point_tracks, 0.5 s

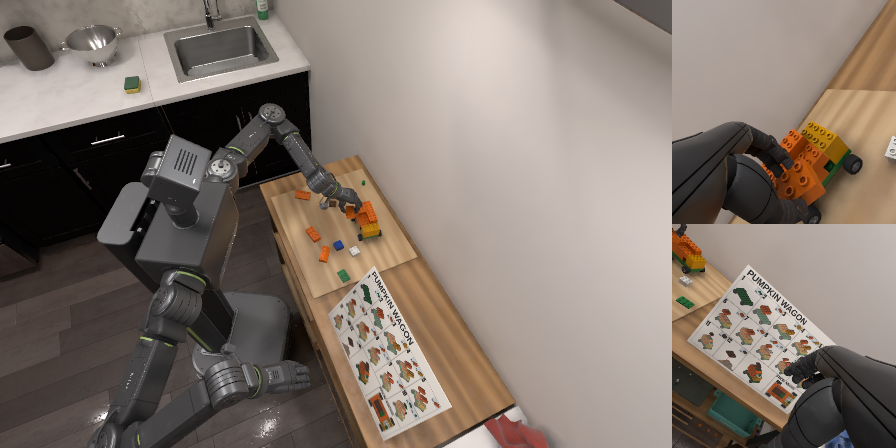R -124 363 856, -2 55 84, 94 -26 20, 81, tips 13 -10 103, 18 89 104, 3 90 105, -11 90 102, -24 88 86. L 54 -51 1373, 8 54 84, -99 10 3, 27, tips 13 -19 104, 20 -59 105, 5 -59 105, -8 -35 47, -18 -36 43. Base. Camera 2068, 2 -55 -83
0: (277.0, 365.0, 0.756)
1: (261.8, 383.7, 0.846)
2: (303.1, 368.9, 0.866)
3: (0.013, -0.010, 0.103)
4: (0.018, 0.089, 0.104)
5: (0.003, 0.090, 0.105)
6: (-0.011, 0.090, 0.102)
7: (-0.024, 0.088, 0.086)
10: (347.6, 190.0, 1.272)
11: (343.0, 210.2, 1.373)
12: (355.4, 208.9, 1.372)
13: (0.013, -0.019, 0.104)
14: (0.020, -0.059, 0.105)
15: (0.005, -0.059, 0.105)
16: (-0.008, -0.035, 0.047)
17: (-0.018, -0.036, 0.043)
base: (0.000, 0.000, 0.000)

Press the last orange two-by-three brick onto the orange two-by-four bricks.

0: (277.0, 365.3, 0.755)
1: (261.7, 383.9, 0.846)
2: (303.1, 369.1, 0.866)
10: (363.0, 193.6, 1.269)
11: (359.5, 213.3, 1.370)
12: (367.7, 210.9, 1.372)
13: (0.014, -0.031, 0.101)
14: (0.020, -0.052, 0.103)
15: (0.005, -0.054, 0.103)
